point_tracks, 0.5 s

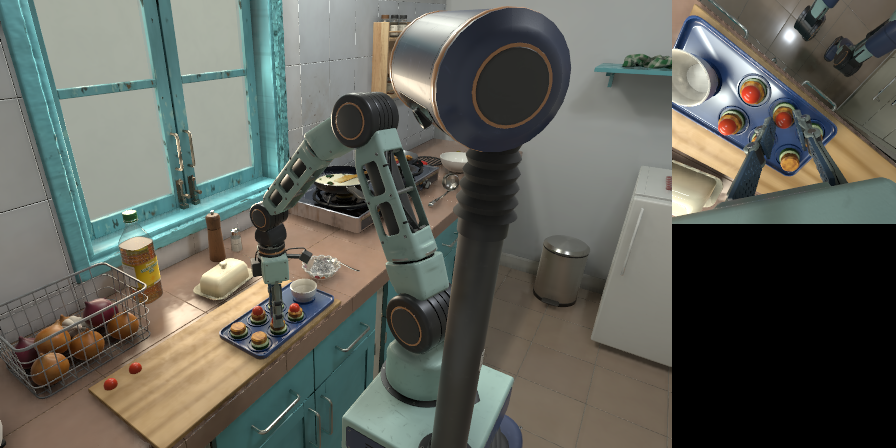R -152 231 1121, 0 91 42, 31 39 -87, 33. Base. Camera 750, 0 -91 -42
0: (272.6, 272.9, 1.071)
1: (273.6, 307.5, 1.144)
2: (277.6, 319.5, 1.098)
base: (0.000, 0.000, 0.000)

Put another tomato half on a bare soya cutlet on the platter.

0: (256.3, 265.4, 1.045)
1: (258.2, 300.7, 1.121)
2: (262.0, 314.1, 1.069)
